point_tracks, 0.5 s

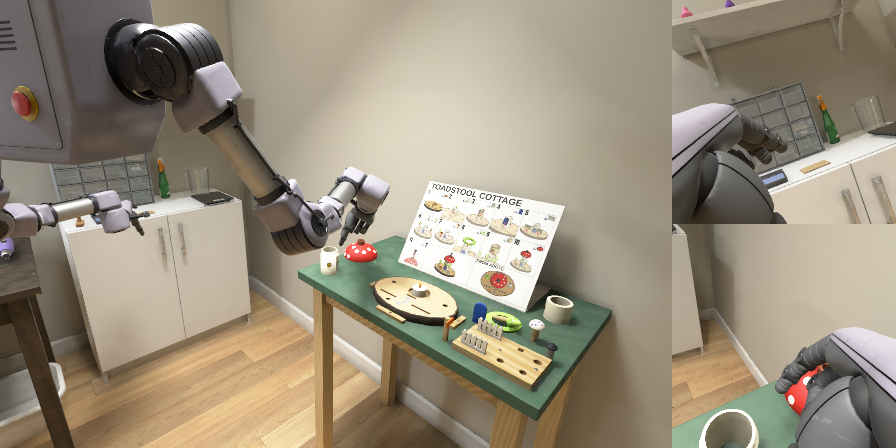R 25 41 1127, -42 84 34, 18 -28 94, 42, tips 15 7 124, 24 85 126, 5 43 74, -11 40 66, -27 38 59. L -736 -15 1325, -7 43 90, 50 80 -34, 96, tips 15 12 123, 26 -105 124, 5 -106 125, -16 -106 122, -40 -102 103. Base. Camera 528, 1 -95 -33
0: (360.1, 203.4, 1.087)
1: (341.3, 239.4, 1.098)
2: (344.6, 233.1, 1.156)
3: (0.015, 0.007, 0.124)
4: (0.024, 0.085, 0.126)
5: (0.005, 0.043, 0.074)
6: (-0.011, 0.040, 0.066)
7: (-0.027, 0.038, 0.059)
10: (120.6, 203.2, 1.217)
11: (140.6, 231.5, 1.305)
12: (131.0, 206.6, 1.345)
13: (0.015, 0.012, 0.123)
14: (0.026, -0.105, 0.124)
15: (0.005, -0.106, 0.125)
16: (-0.016, -0.106, 0.122)
17: (-0.040, -0.102, 0.103)
base: (0.000, 0.000, 0.000)

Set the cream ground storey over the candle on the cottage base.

0: (348.7, 215.3, 1.104)
1: (330.3, 250.7, 1.115)
2: (334.1, 243.9, 1.173)
4: (0.023, 0.085, 0.126)
6: (-0.012, 0.041, 0.065)
10: (120.6, 203.1, 1.218)
11: (140.6, 231.5, 1.305)
12: (131.0, 206.6, 1.345)
